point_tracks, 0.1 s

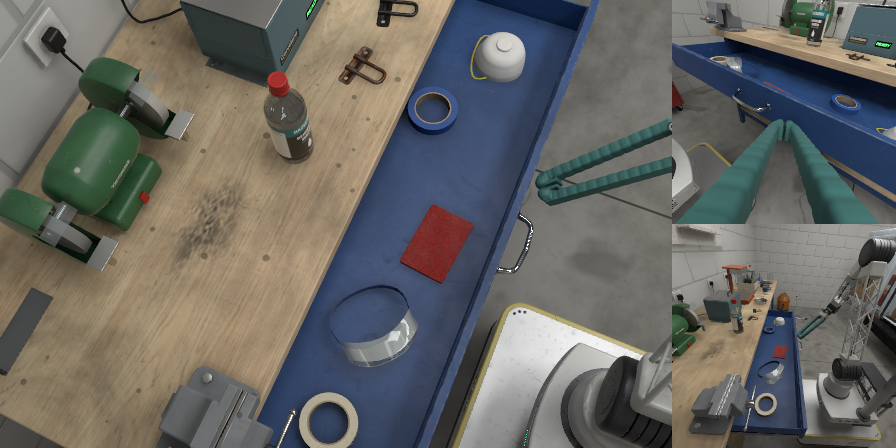R 446 -75 1377, -77 31 55, -10 -93 36, 0. Camera 1329, -7 -36 -93
0: (607.1, 166.8, 1.310)
1: (550.4, 191.5, 1.373)
2: (548.2, 182.8, 1.380)

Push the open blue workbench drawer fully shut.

0: (595.1, 162.4, 1.314)
1: (539.0, 187.0, 1.377)
2: (537.0, 178.4, 1.385)
